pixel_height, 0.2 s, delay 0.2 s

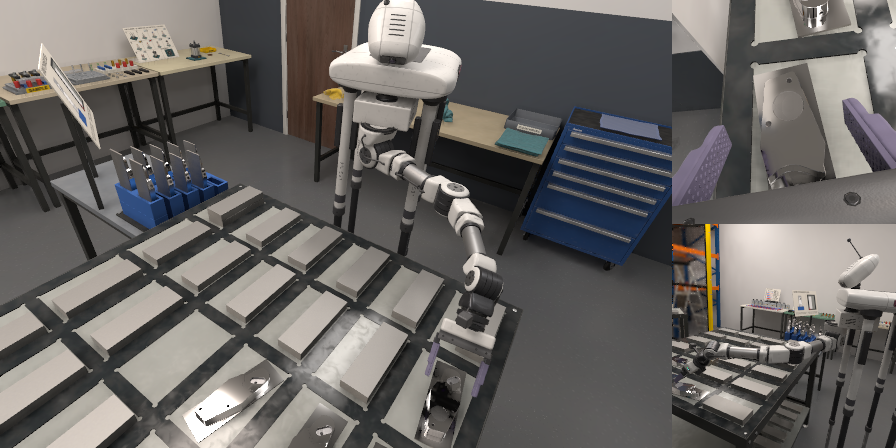R 299 730 462, -32 71 -63, -90 -1 44, 91. Base. Camera 820, 4 58 81, 100 -6 0

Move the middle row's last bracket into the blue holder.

R447388056499498498500 B500500500
